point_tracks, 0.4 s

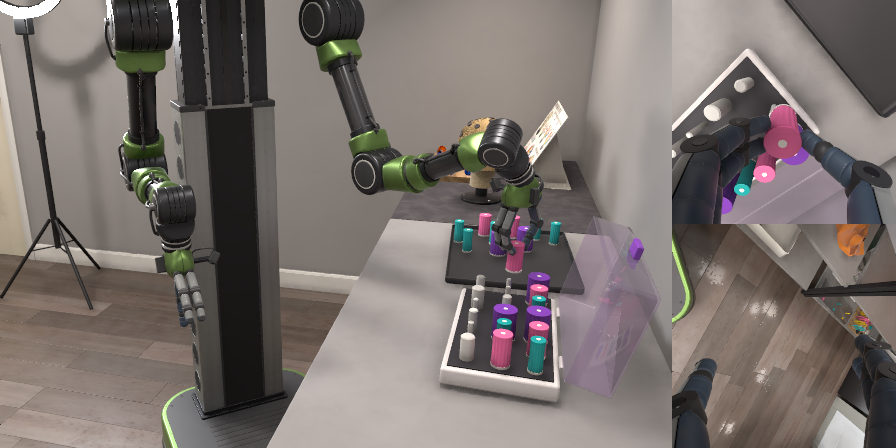R -301 192 1288, 21 97 -14, 37 -21 -91, 126, tips 0 -75 146, 12 74 147, -12 74 147. L 383 43 1331, 0 94 34, 89 -15 43, 26, tips 0 22 145, 12 -21 146, -12 -21 147. Base. Camera 636, 0 -94 -33
0: (177.6, 259.4, 1.304)
1: (182.7, 319.1, 1.354)
2: (193.9, 313.8, 1.221)
3: (0.000, -0.075, 0.146)
4: (0.012, 0.074, 0.147)
5: (-0.012, 0.074, 0.147)
10: (521.6, 189.1, 1.290)
11: (524.1, 241.8, 1.340)
12: (507.4, 245.3, 1.321)
13: (0.000, 0.022, 0.145)
14: (0.012, -0.021, 0.146)
15: (-0.012, -0.021, 0.147)
base: (0.000, 0.000, 0.000)

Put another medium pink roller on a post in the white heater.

0: (177.5, 259.4, 1.304)
1: (182.7, 319.1, 1.354)
2: (193.9, 313.8, 1.221)
10: (516.3, 202.9, 1.205)
11: (516.5, 259.4, 1.251)
12: (504.8, 262.3, 1.237)
13: (0.000, 0.014, 0.143)
14: (0.012, -0.013, 0.144)
15: (-0.012, -0.012, 0.144)
